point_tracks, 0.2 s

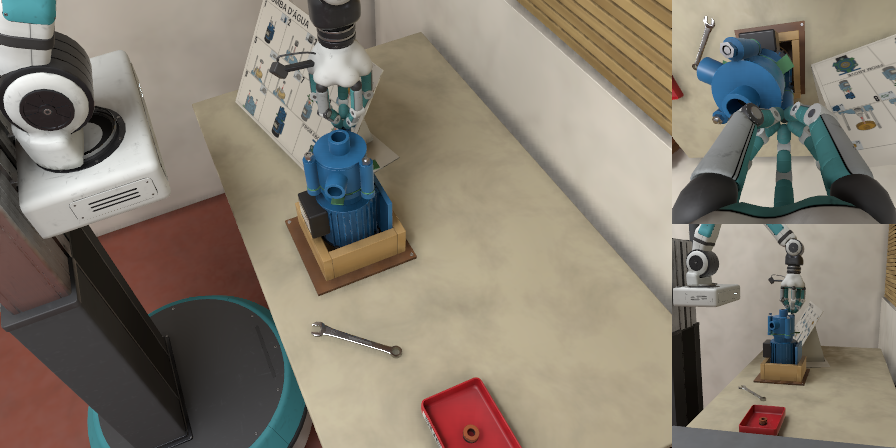R 12 -186 1024, 7 67 74, 62 -61 49, 10, tips 0 -12 147, 12 -4 147, 7 10 146, -8 11 147, -12 -4 147. Base. Camera 973, -8 -62 -78
0: (337.3, 54.8, 0.935)
1: (336.9, 120.2, 1.017)
2: (347.3, 111.2, 1.032)
3: (0.000, -0.012, 0.147)
4: (0.012, -0.004, 0.147)
5: (0.007, 0.010, 0.146)
6: (-0.008, 0.011, 0.147)
7: (-0.012, -0.004, 0.147)
base: (0.000, 0.000, 0.000)

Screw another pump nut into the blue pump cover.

0: (337.7, 54.4, 0.936)
1: (340.5, 120.7, 1.015)
2: (343.7, 110.5, 1.033)
4: (0.012, -0.004, 0.146)
6: (-0.007, 0.010, 0.147)
